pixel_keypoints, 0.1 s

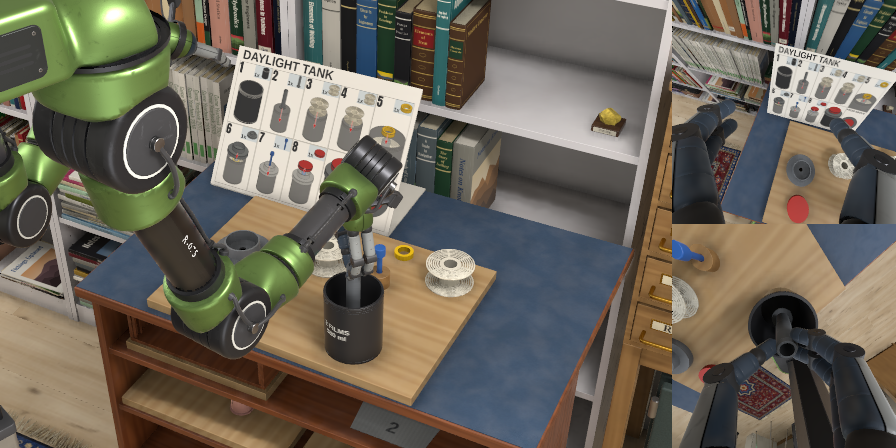R 28 68 1794, 3 84 55, 40 49 -77, 13, tips 0 -15 145, 12 15 146, -12 15 146. L -257 -299 1939, 21 9 97, 96 16 -22, 104, tips 0 61 145, 12 -60 146, -12 -60 146. Camera 1313, -1 -81 -59

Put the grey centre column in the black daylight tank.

R514501514513585511518594517t500511495i500490496m500491497 L332224500390256499324244500t500500500i500500500m500500500
